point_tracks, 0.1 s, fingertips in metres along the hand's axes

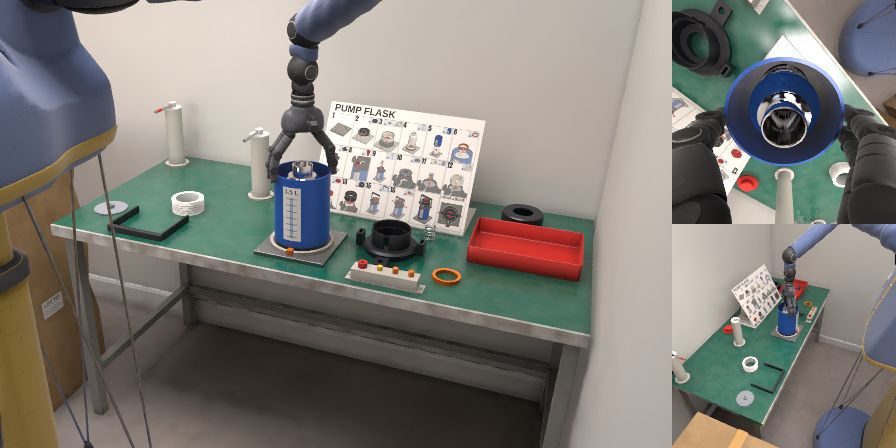R -88 -141 1742, -2 90 44, -94 13 -31, 141, tips 0 -83 177, 15 81 179, -15 81 179. Base. Camera 846, 2 -90 -43
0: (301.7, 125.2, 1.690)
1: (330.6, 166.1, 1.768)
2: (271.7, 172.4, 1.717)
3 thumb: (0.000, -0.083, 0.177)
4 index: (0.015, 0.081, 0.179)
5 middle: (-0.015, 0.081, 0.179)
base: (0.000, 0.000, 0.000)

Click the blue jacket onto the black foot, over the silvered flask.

0: (301.8, 127.3, 1.692)
1: (328.0, 168.4, 1.767)
2: (274.7, 174.2, 1.721)
3 thumb: (0.000, -0.050, 0.182)
4 index: (0.015, 0.054, 0.183)
5 middle: (-0.015, 0.055, 0.183)
